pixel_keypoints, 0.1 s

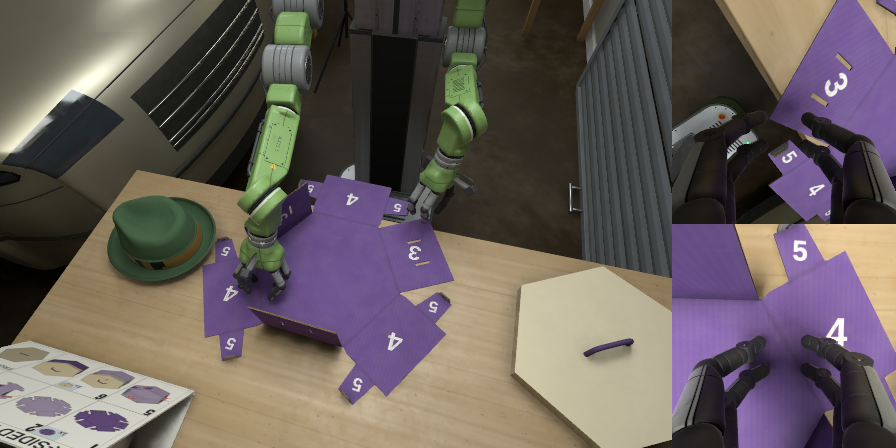R -169 144 927, -12 76 64, -96 -25 12, 38, tips 19 -27 147, 18 27 147, -18 27 146, -18 -25 146. L 224 -35 997, -14 69 71, -73 41 -55, 38, tips 18 27 147, 18 -27 146, -18 -27 146, -18 27 147. Base. Camera 868, -6 -55 -83

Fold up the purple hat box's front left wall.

R426537507437597507416588506t500500500i500500500m500500500r500493502 L603422501581484503593473499t500500500i500500500m500500500r500500500 B500500500
